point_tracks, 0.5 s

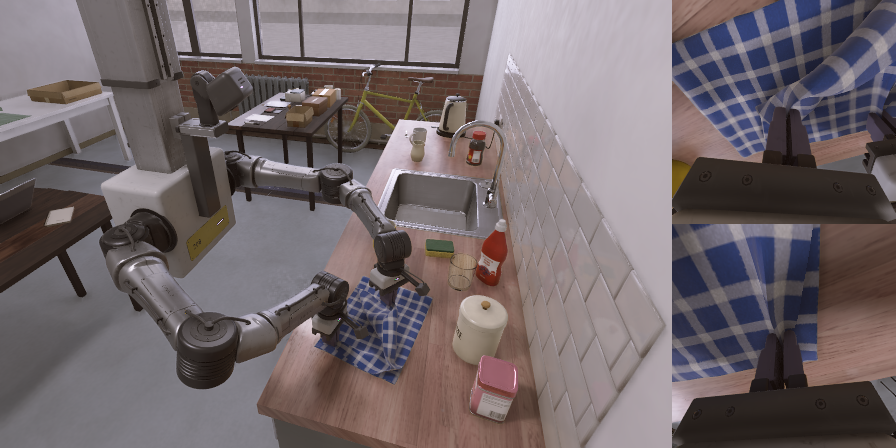R -14 304 1001, 1 84 54, -49 47 -73, 5. L 140 201 1024, 0 84 54, -82 32 -49, 2. Camera 1722, -1 -84 -54
0: (328.7, 304.4, 0.936)
1: (331.9, 334.0, 1.010)
2: (327.2, 340.5, 0.992)
10: (389.9, 262.2, 0.959)
11: (383.5, 298.5, 1.019)
12: (389.7, 295.1, 1.030)

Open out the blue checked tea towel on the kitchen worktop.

0: (328.4, 301.6, 0.931)
1: (331.2, 331.9, 1.004)
2: (327.1, 337.6, 0.988)
10: (389.8, 262.1, 0.960)
11: (383.4, 298.4, 1.019)
12: (389.5, 295.1, 1.030)
